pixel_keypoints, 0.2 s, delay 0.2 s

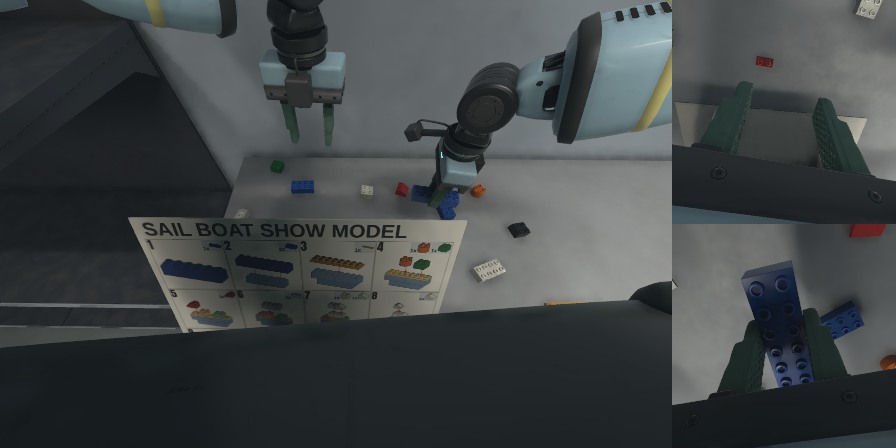R 214 -63 489, 0 53 85, 20 -83 52, 31. L -43 -158 400, 1 53 85, 99 11 -8, 50. Base. Head -4 58. Camera 497, 0 -53 -85

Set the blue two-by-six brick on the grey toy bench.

R613425592588483594593476554 L453302744474399669452377707 B500500500 E500500
